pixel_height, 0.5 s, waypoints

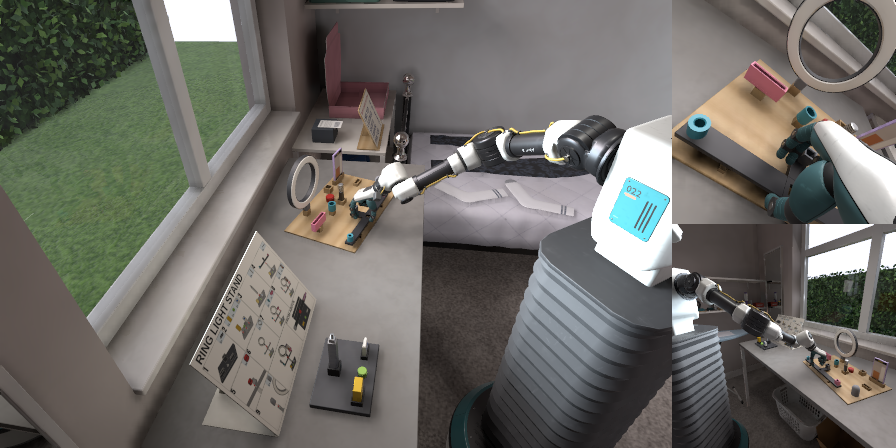R 60 951 1221, -1 100 0, -89 -1 46, 44, tips 15 17 124, 24 76 125, 6 77 126, -10 40 66, -21 39 59. Base. Camera 1002, -3 63 78, 100 4 0

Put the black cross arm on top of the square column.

R363220032500500499499t500500500i500501500m499500500r500500500l501500500 B500500500
